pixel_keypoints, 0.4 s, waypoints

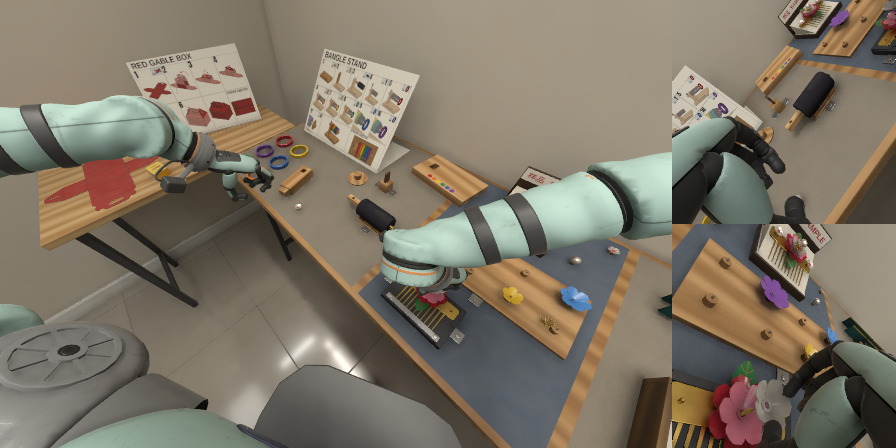R 207 134 455, 8 68 73, 97 -21 9, 15, tips 14 20 91, 14 58 92, 5 37 58. L -170 -60 472, 6 62 78, -86 43 -28, 15, tips 14 -20 90, 14 -58 92, 5 -37 62. Base. Camera 1316, -6 -62 -79

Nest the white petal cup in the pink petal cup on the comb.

R611551538592603526605597524t500502499i501496499m500500500 L395380500410462498428450502t500500500i500500500m500500499 B500500500
